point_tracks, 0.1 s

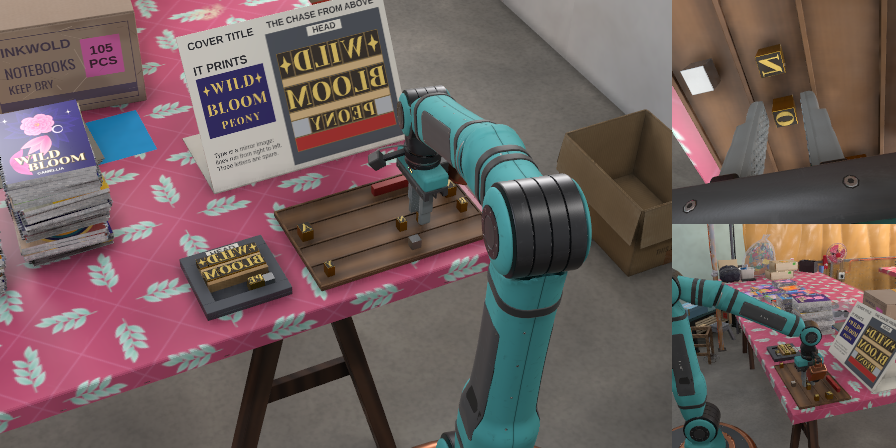R 153 -23 2045, 0 74 67, -41 -61 68, 27. Camera 1378, -1 -75 -66
0: (421.8, 159.0, 1.965)
1: (424.6, 218.2, 2.029)
2: (412.7, 202.7, 2.061)

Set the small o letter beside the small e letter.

0: (421.8, 160.4, 1.967)
1: (424.6, 219.5, 2.031)
2: (412.8, 203.9, 2.063)
